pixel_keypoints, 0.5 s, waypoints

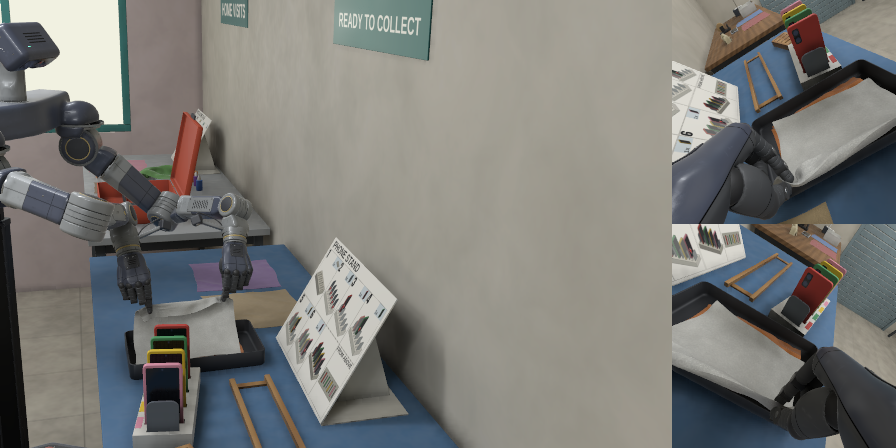R -460 204 1837, 13 93 33, 32 28 -91, 0, tips 15 38 125, 16 53 126, 6 45 63, -10 43 56, -22 42 51. L -284 185 1903, -20 96 21, -32 -27 91, 0, tips 9 -42 122, 17 -51 123, 7 -45 63, -10 -43 56, -22 -42 51. Base. Camera 820, 4 -96 -28

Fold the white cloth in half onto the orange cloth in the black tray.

R303559488314624487314629487t501514495i502486495m500499501r500499500l500500500 L398543485390608485391613485t510472486i506525485m500500500r500500500l500500500 B500500500
